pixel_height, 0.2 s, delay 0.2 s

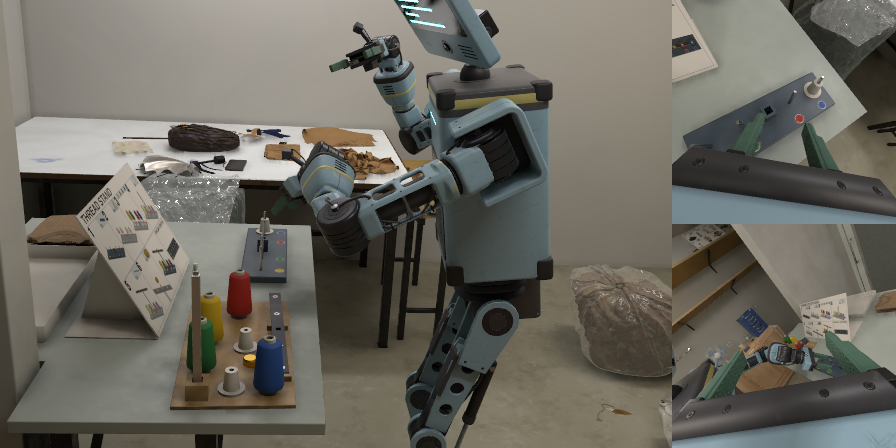R 50 214 1988, -52 13 -84, -75 41 53, 110. L -108 577 1754, -50 76 41, 63 0 78, 52. Base. Camera 724, 2 33 94, 100 -5 0

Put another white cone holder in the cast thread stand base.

R349060510 L280224135499492500500 B500500500
